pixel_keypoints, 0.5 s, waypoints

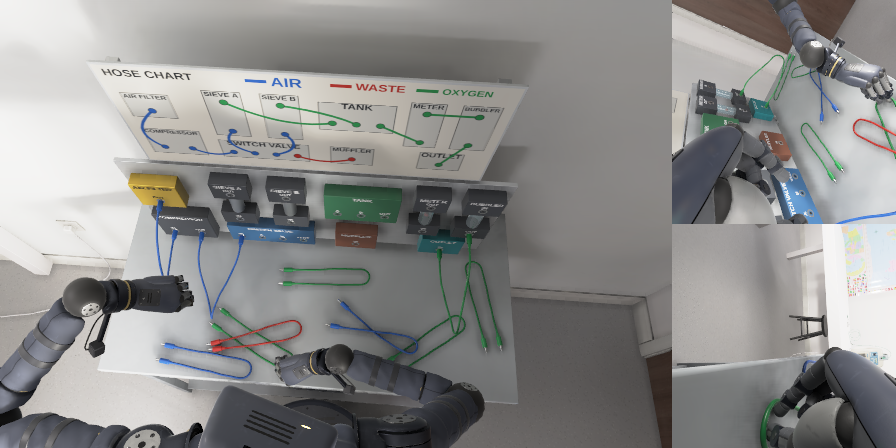R -135 392 1393, -36 -7 93, -79 55 -26, 0, tips 15 37 124, 15 59 126, 6 44 74, -10 40 66, -21 39 60. L -353 161 1109, 6 0 100, -99 -11 6, 19, tips 15 -23 124, 15 -71 125, 6 -43 74, -10 -40 66, -22 -39 60. Base. Camera 1442, -1 -42 -91

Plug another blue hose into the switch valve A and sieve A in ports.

R493736499482708500476715500t500500500i501497499m500500500r500500500l501500500 L320619500336604500350606500t500500500i500500500m500500500r500500500l500500500 B500500500
